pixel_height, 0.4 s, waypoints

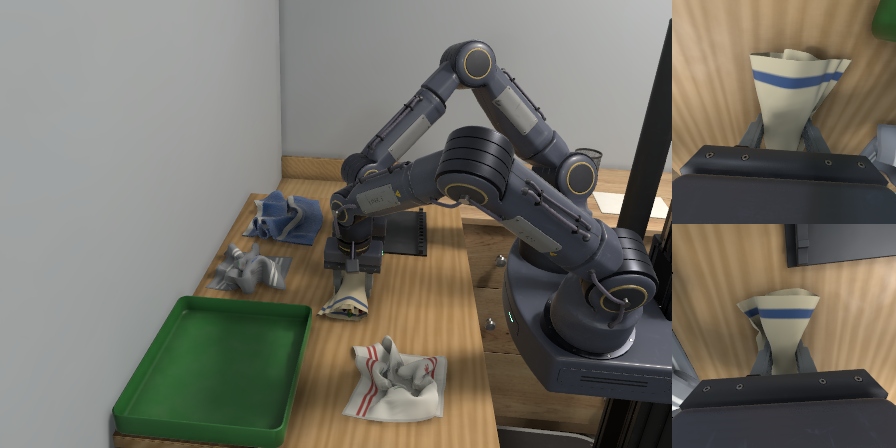R 63 692 1147, 0 100 0, 99 0 -13, 28. L 50 690 1054, 3 98 20, -99 0 14, 50. Base. Camera 706, 1 46 89, 100 -2 0

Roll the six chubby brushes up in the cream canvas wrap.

R357267014500500500498 L352289016500500500494 B500500500
